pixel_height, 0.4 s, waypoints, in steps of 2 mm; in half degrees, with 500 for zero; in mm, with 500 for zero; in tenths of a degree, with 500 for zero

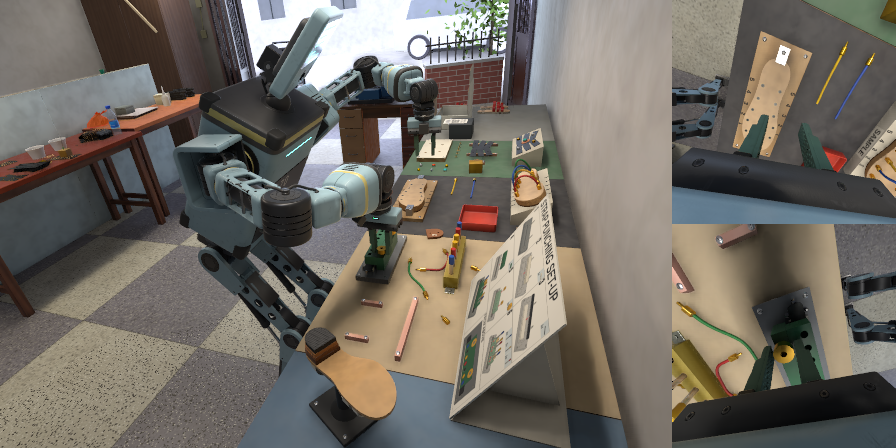R 53 592 932, -1 100 0, -89 -1 45, 30. L 258 490 1374, 1 100 0, 97 0 -24, 43. Base. Camera 1443, -6 47 88, 99 12 0

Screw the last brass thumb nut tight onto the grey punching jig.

R381247425499603501489 L424151476500500500500 B500500500
